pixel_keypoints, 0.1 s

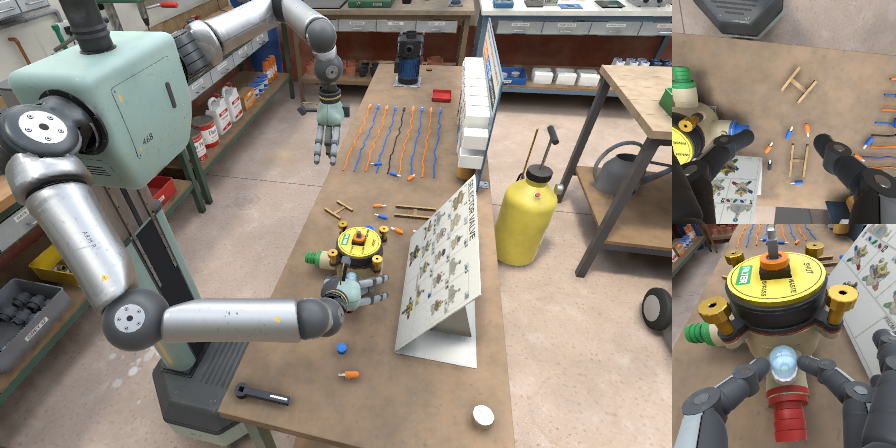R 38 144 976, 26 -17 95, 96 14 -24, 25, tips 0 -22 145, 23 86 141, 0 20 146, -23 90 139. L -8 -232 1145, 5 75 66, 23 -65 73, 57, tips 0 38 145, 23 -103 129, 0 -36 147, -23 -103 129. Base. Camera 857, -5 -76 -65

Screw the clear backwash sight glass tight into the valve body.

R511608494510582494519582503t500508498i500510493m500489497r500506495 L494327500499374503492395497t500500500i500500500m500500500r500500501 B500500500
